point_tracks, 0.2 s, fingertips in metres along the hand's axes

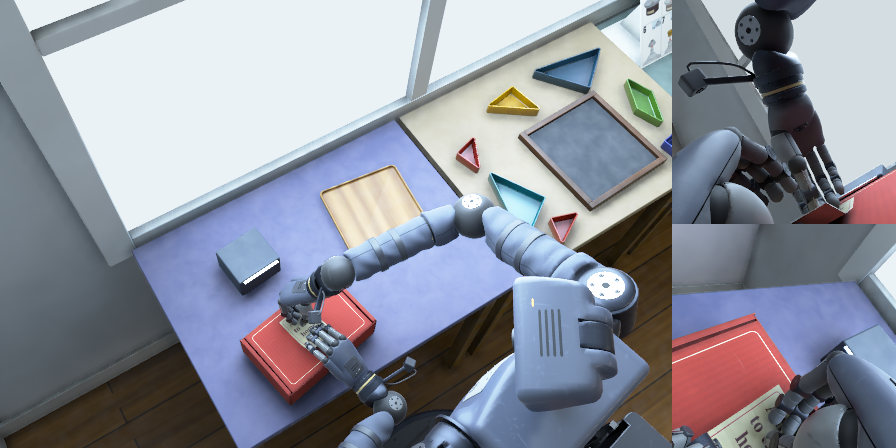R -87 222 1594, 7 66 75, -95 -19 25, 3, tips 15 37 124, 21 57 125, 4 55 125, -12 57 121, -27 59 109. L -33 251 1554, -65 -31 70, 33 71 62, 26, tips 15 -23 125, 21 -64 125, 4 -64 125, -12 -64 121, -27 -67 109. Base. Camera 1603, 3 -49 -87
0: (291.7, 288.3, 1.504)
1: (302.3, 319.9, 1.591)
2: (292.9, 317.6, 1.597)
3 thumb: (0.015, 0.037, 0.124)
4 index: (0.021, 0.057, 0.125)
5 middle: (0.004, 0.055, 0.125)
6 ring: (-0.012, 0.057, 0.121)
7 little: (-0.027, 0.059, 0.109)
10: (355.7, 358.0, 1.470)
11: (323.7, 340.2, 1.568)
12: (316.8, 327.8, 1.539)
13 thumb: (0.015, -0.023, 0.125)
14 index: (0.021, -0.064, 0.125)
15 middle: (0.004, -0.064, 0.125)
16 ring: (-0.012, -0.064, 0.121)
17 little: (-0.027, -0.067, 0.109)
base: (0.000, 0.000, 0.000)

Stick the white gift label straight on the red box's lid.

0: (292.3, 289.4, 1.511)
1: (304.0, 321.2, 1.597)
2: (293.0, 318.6, 1.604)
4 index: (0.021, 0.056, 0.125)
5 middle: (0.004, 0.062, 0.129)
6 ring: (-0.013, 0.061, 0.123)
10: (356.3, 358.7, 1.469)
11: (324.2, 340.6, 1.567)
12: (317.6, 328.8, 1.540)
13 thumb: (0.016, -0.026, 0.124)
base: (0.000, 0.000, 0.001)
